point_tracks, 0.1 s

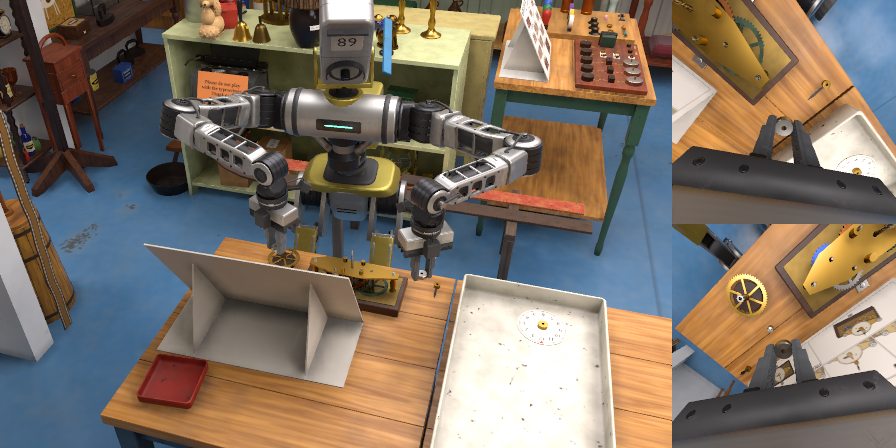R -139 50 1480, 1 81 59, 75 39 -54, 22. L 193 110 1431, 0 80 60, 95 -18 24, 22. Base. Camera 1049, 0 -80 -59
0: (271.9, 201.9, 1.409)
1: (268.9, 241.0, 1.491)
2: (281.7, 248.4, 1.469)
10: (425.1, 229.3, 1.360)
11: (429.5, 270.1, 1.436)
12: (412.1, 273.8, 1.426)
base: (0.000, 0.000, 0.000)

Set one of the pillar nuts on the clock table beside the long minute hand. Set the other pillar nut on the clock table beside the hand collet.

0: (260.3, 209.8, 1.417)
1: (262.7, 249.4, 1.495)
2: (265.6, 254.4, 1.480)
10: (431.4, 240.2, 1.368)
11: (431.5, 282.4, 1.439)
12: (422.4, 281.8, 1.441)
